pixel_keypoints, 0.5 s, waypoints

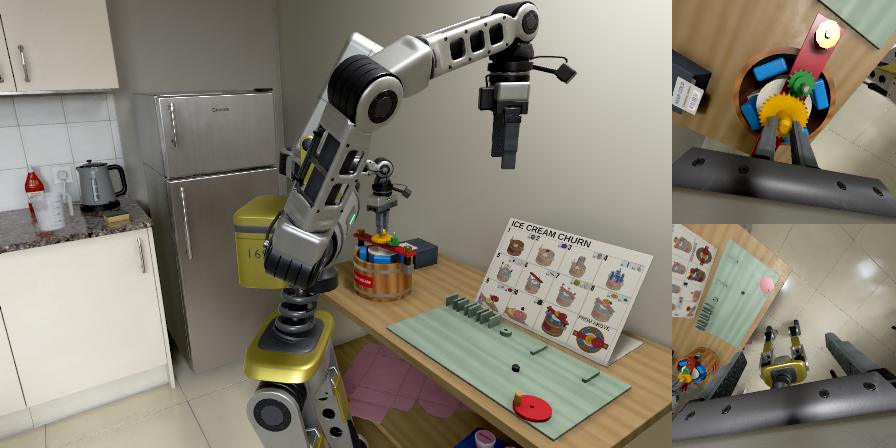R 286 -118 806, 2 95 30, -18 30 -94, 110. L 155 17 1573, 3 95 30, -65 25 -72, 19. Base. Camera 712, -2 -95 -30

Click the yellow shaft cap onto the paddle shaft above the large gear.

L545455500544508505547506496 B500500500
